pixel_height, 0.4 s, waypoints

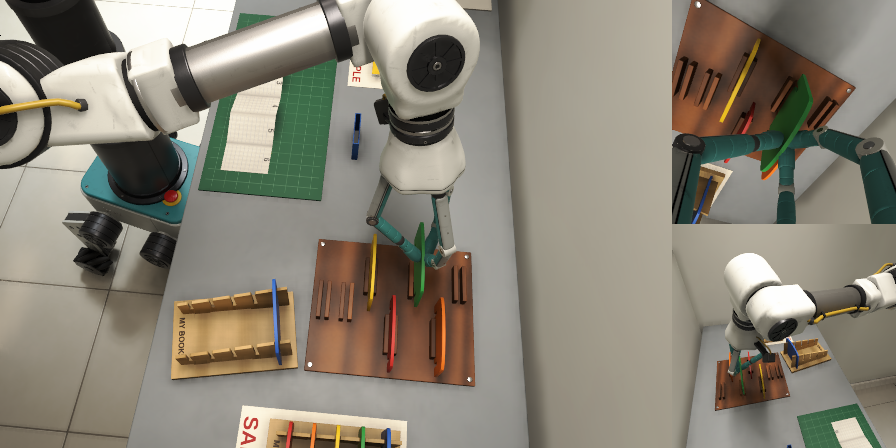R 121 590 248, 16 96 -25, 98 -18 -8, 0, tips 0 -6 197, 4 4 197, -2 4 198. Base. Camera 698, 2 90 44, 100 -2 0

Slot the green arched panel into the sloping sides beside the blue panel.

R370256160499501501573t500537480i455472468m546470465 B500500500
